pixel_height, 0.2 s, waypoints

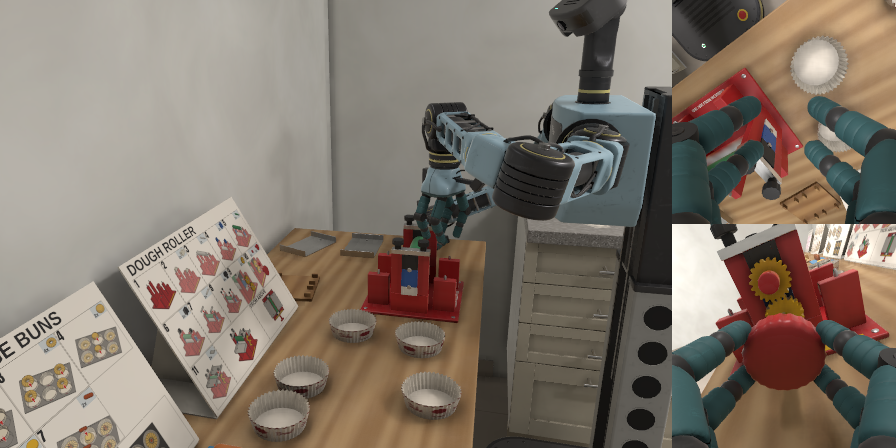R 230 540 1439, -26 0 -96, -91 34 25, 43, tips 19 -29 131, 19 29 131, -19 29 131, -19 -28 131. L 203 378 1067, 0 100 0, -75 0 -66, 31, tips 19 24 131, 19 -23 131, -19 -23 131, -19 24 131. Base. Camera 612, -1 32 95, 100 2 0

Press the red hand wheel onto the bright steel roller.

R423243072500500500485t500508499i501488497m501489498r501511498 L441231235500500500501t500500500i500499500m500500500r500500500
